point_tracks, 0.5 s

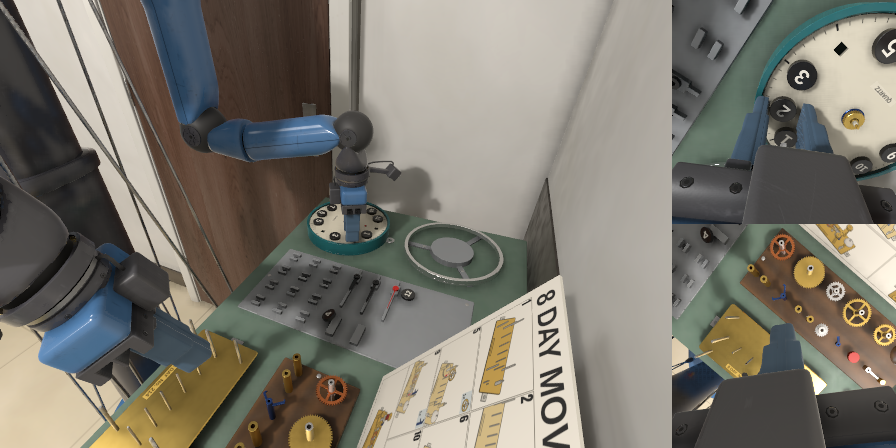R -142 127 331, 43 62 66, 43 50 -75, 0. L 34 15 746, 1 83 56, -6 -56 83, 29. Base. Camera 477, -2 -83 -56
0: (77.6, 292.5, 0.252)
1: (189.6, 344.4, 0.338)
2: (191.7, 360.4, 0.323)
10: (351.1, 181.2, 0.678)
11: (349.2, 223.5, 0.766)
12: (351.5, 236.4, 0.725)
base: (0.000, 0.000, 0.000)

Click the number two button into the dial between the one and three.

0: (77.9, 292.7, 0.252)
1: (189.8, 344.5, 0.338)
2: (191.9, 360.6, 0.323)
10: (351.2, 181.1, 0.678)
11: (349.6, 225.5, 0.759)
12: (351.1, 234.2, 0.732)
